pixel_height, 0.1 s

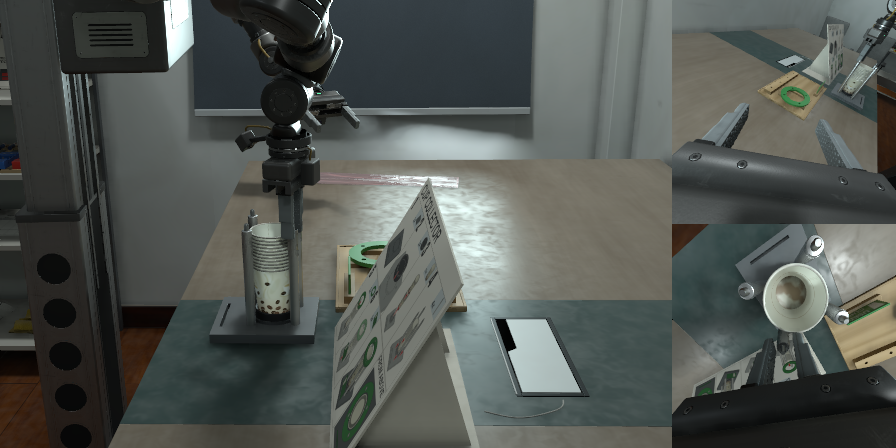R -75 438 1248, 0 100 0, 32 0 95, 24. L -4 411 1882, 43 31 -85, -89 -2 -46, 88. Base. Camera 625, 0 33 94, 100 1 0

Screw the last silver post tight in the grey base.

R291227187500500500476 L335124214 B500500500
